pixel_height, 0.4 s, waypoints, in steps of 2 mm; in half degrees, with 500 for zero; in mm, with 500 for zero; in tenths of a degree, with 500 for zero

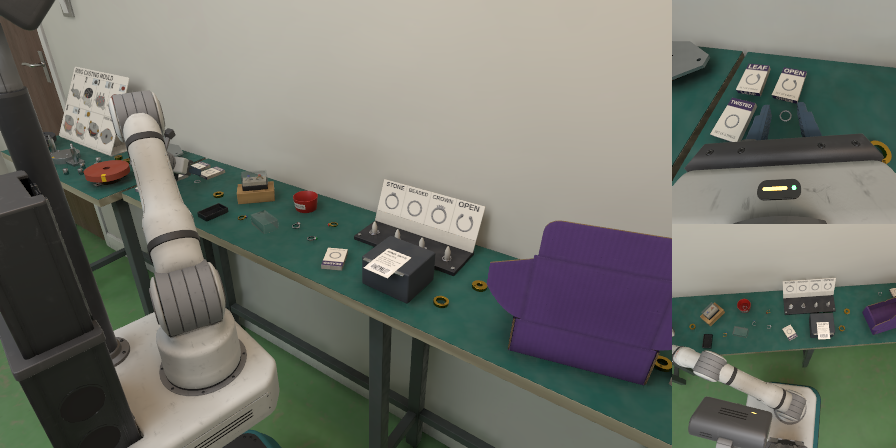R -489 596 1412, 30 56 77, 93 -1 -36, 37. Base. Camera 1442, -2 50 87, 100 3 0

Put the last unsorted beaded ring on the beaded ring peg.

R195176409500500500495 B500500500
